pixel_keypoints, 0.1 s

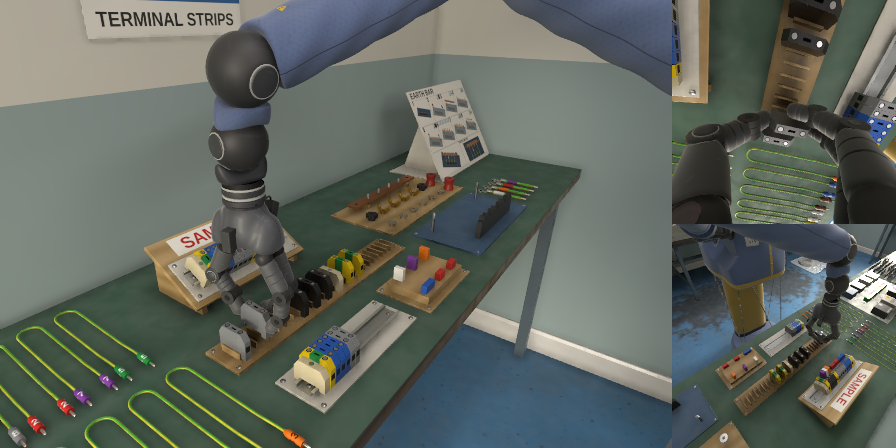R -128 132 710, 0 91 41, 91 18 -38, 33, tips 0 -28 174, 15 13 171, -15 42 179. Camera 473, 1 -91 -41

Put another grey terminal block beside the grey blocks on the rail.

R422496481417598478437607486t500517495i500501502m500469493
